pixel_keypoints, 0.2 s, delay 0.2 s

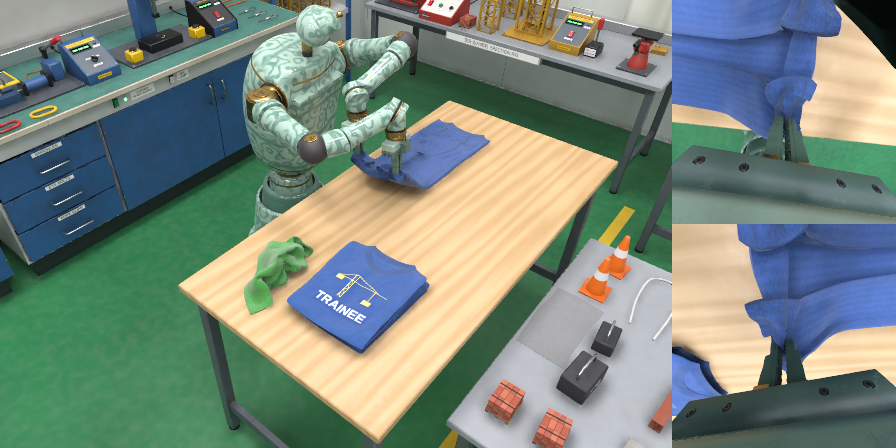R 205 -183 1904, 9 80 59, 57 -53 63, 8. L 81 -259 1995, 8 81 58, -73 45 -52, 5. Base. Camera 2033, -1 -76 -65

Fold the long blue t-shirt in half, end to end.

R562351495563402496566399492 L523325495522376493528370497 B500500500
